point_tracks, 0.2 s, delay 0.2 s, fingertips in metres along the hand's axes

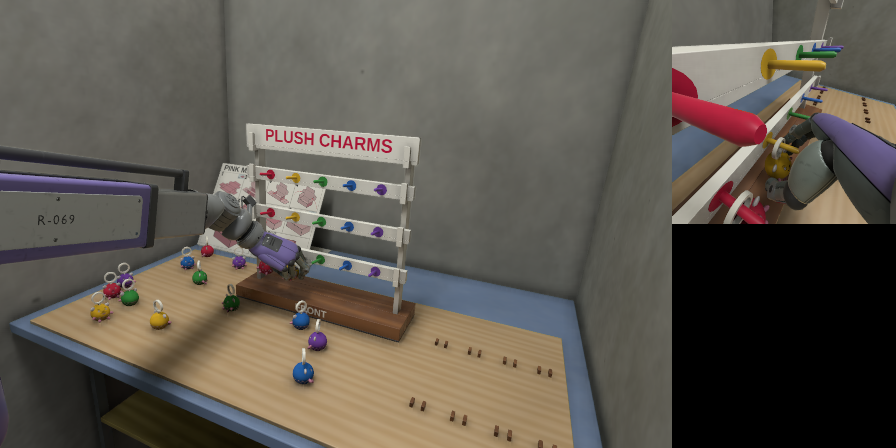R -110 111 985, 10 67 73, 96 12 -25, 43, tips 15 19 122, 24 76 123, 6 77 123, -8 31 78, -18 32 70. Base. Camera 515, 4 -95 -30
0: (279.2, 237.0, 0.897)
1: (277.2, 267.3, 0.993)
2: (301.6, 271.3, 0.977)
3 thumb: (0.015, 0.019, 0.122)
4 index: (0.024, 0.076, 0.123)
5 middle: (0.006, 0.077, 0.123)
6 ring: (-0.008, 0.031, 0.078)
7 little: (-0.018, 0.032, 0.070)
base: (0.000, 0.000, 0.000)

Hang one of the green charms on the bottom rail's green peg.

0: (276.4, 238.9, 0.885)
1: (274.0, 269.3, 0.982)
2: (300.1, 273.6, 0.965)
3 thumb: (0.015, 0.017, 0.122)
4 index: (0.024, 0.078, 0.123)
5 middle: (0.006, 0.078, 0.123)
7 little: (-0.018, 0.033, 0.070)
